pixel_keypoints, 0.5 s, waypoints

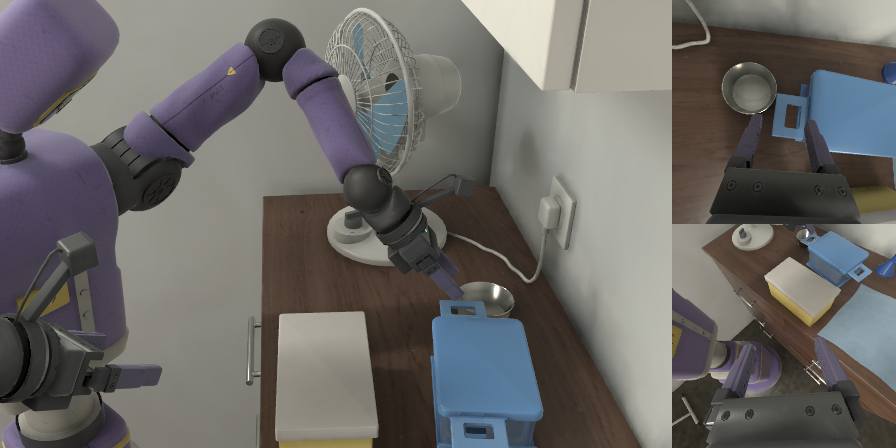R -200 124 690, 50 16 85, 80 29 -53, 68. L 158 76 1025, 66 69 30, -4 43 -90, 48. Camera 691, -1 -86 -51

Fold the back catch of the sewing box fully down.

R171698501255672501316727500 L561478509625583479612569496
